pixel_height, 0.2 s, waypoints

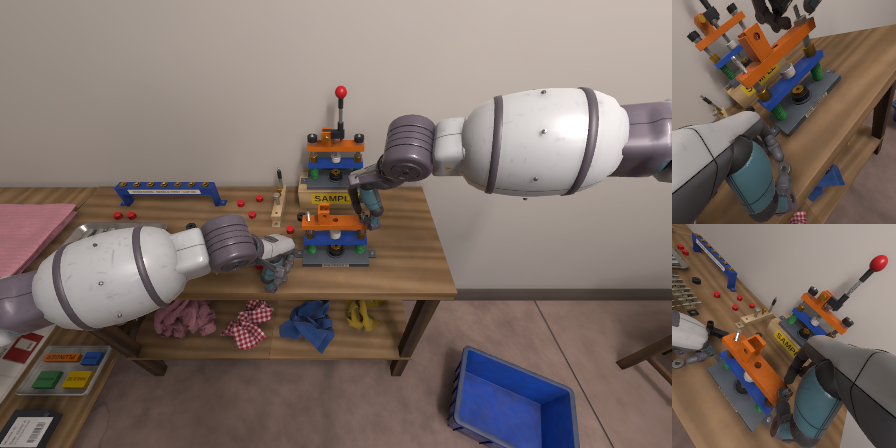R 67 483 486, 3 99 -11, -34 12 93, 16, tips 24 32 135, 26 82 135, 9 55 85. L -139 620 408, -3 100 -9, -34 -10 -94, 11, tips 24 -35 133, 26 -79 135, 9 -54 93. Base. Head 0 46. Camera 620, 0 72 70, 100 0 0

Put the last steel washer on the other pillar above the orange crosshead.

R362208161500500500502t500499500i500503500m500500507 L281279000499500501495t500498500i501504501m500500500 B500500500 E502501
